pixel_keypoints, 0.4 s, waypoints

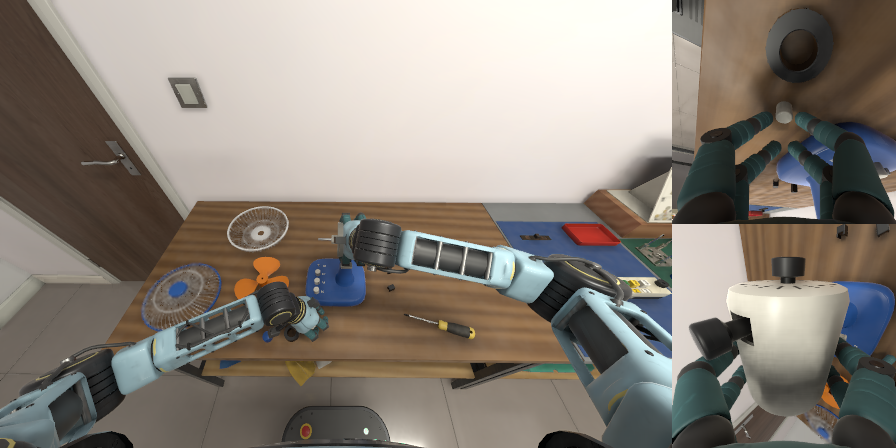R 35 38 574, -14 3 99, -1 100 -4, 81, tips 19 -46 131, 19 52 131, -19 51 132, -19 -46 132. L -52 273 641, 33 49 81, -49 -64 59, 22, tips 19 19 131, 19 -19 131, -19 -10 131, -19 12 131. Base. Head 0 47. Camera 681, 0 -68 -73

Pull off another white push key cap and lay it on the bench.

R524523494513494495513546496t500539492i498439482m498435480r498559480 L457593501472599505480621497t500504500i500497500m500489500r500510500 B501501500
